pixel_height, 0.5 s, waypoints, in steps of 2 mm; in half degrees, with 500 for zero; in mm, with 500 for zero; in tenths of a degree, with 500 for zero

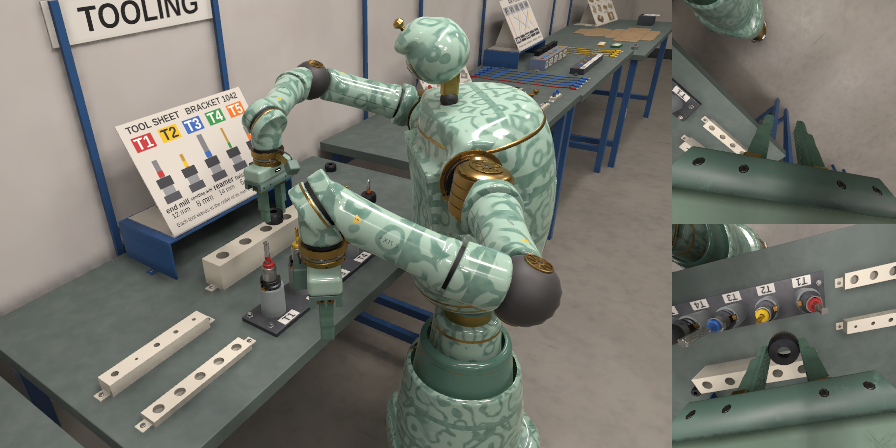R -160 553 1072, -1 100 0, -57 0 -82, 40. L -34 537 659, 0 100 0, 4 0 -100, 30. Base. Camera 1602, -2 48 88, 100 4 0

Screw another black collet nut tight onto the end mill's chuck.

R265211538500409499490 L326323532 B500500500
